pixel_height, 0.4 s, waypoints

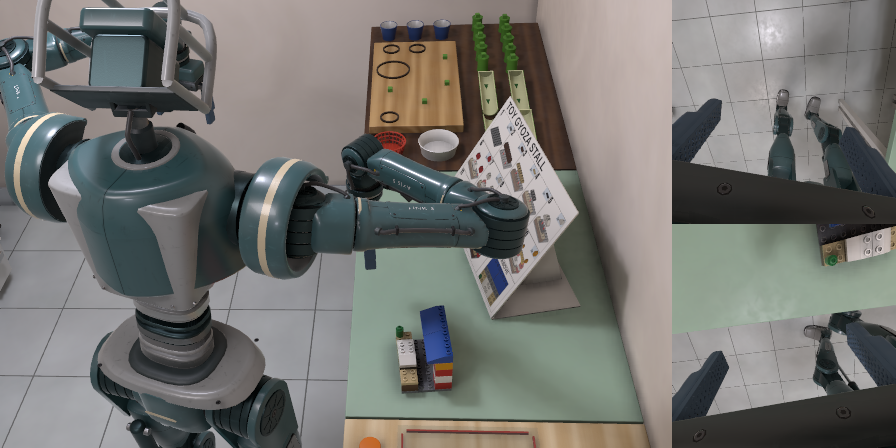R -1 1048 1155, 1 100 0, 3 0 -100, 110. L -373 904 1426, 0 100 0, 93 0 -38, 110. Base. Camera 1257, -4 65 76, 100 6 0

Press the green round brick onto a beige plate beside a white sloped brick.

done
